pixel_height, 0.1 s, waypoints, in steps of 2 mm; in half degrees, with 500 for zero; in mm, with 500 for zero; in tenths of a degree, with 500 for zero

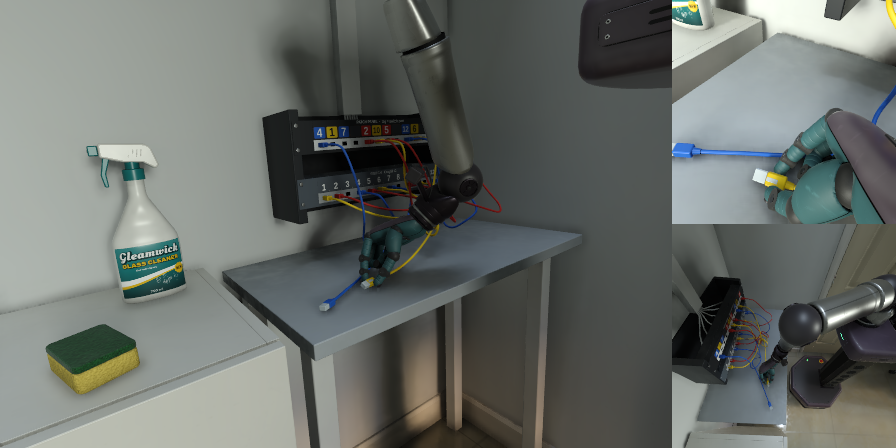R 50 236 627, -37 84 -40, -72 1 69, 3, tips 16 33 124, 16 60 126, 7 43 74, -10 40 65, -22 40 59. Base. Camera 1031, -2 20 98, 100 8 0

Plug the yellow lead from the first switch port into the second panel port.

R373280395500501500497t502519493i503482493m500500498r500500497l501500497 B500500500
